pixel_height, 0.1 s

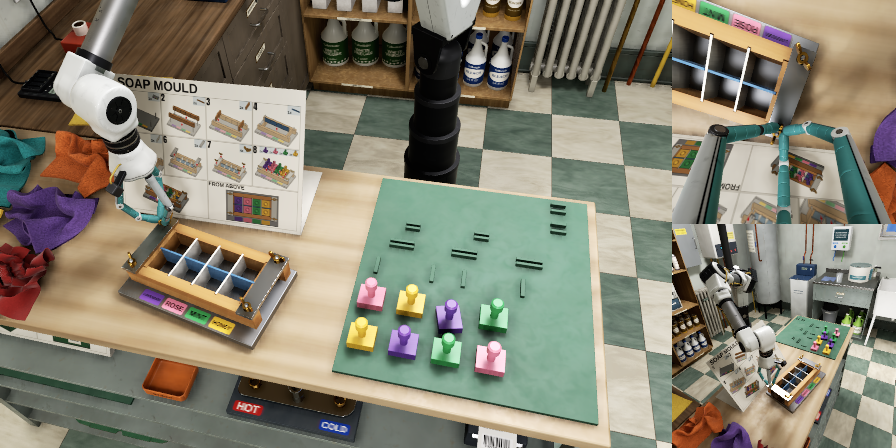R -413 833 734, 0 100 0, -81 0 59, 4, tips 0 -14 197, 5 2 194, -5 2 194. Base. Camera 914, -5 76 64, 100 6 0

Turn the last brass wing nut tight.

R160218082500501500496t500516496i488494495m512493495 B500500500
